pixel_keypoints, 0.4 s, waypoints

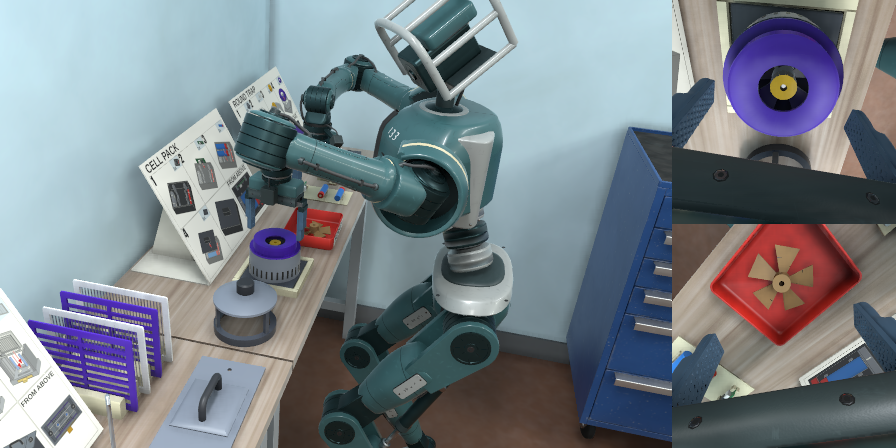R -54 -109 1614, -7 89 46, -67 30 -68, 110. L -134 10 1425, -6 89 46, 93 22 -30, 110. Base. Camera 807, 7 -88 -47

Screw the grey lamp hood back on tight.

R480366500 L431428447449513453411498445 B500500500
